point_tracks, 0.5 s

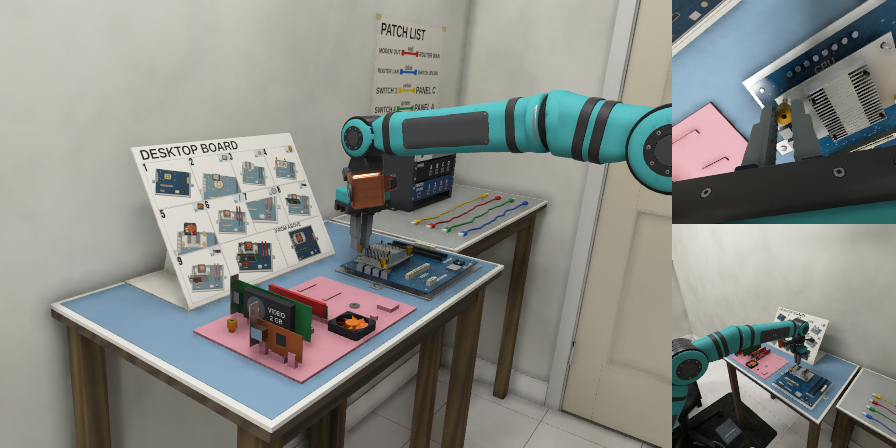R 51 40 1177, -5 96 27, 82 -11 56, 15. Base. Camera 1225, 6 -96 -28
0: (362.8, 186.3, 1.144)
1: (352.4, 242.9, 1.167)
2: (365.5, 240.7, 1.186)
base: (0.000, 0.000, 0.000)

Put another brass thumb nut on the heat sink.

0: (363.4, 191.1, 1.146)
1: (355.7, 247.0, 1.173)
2: (363.3, 245.7, 1.184)
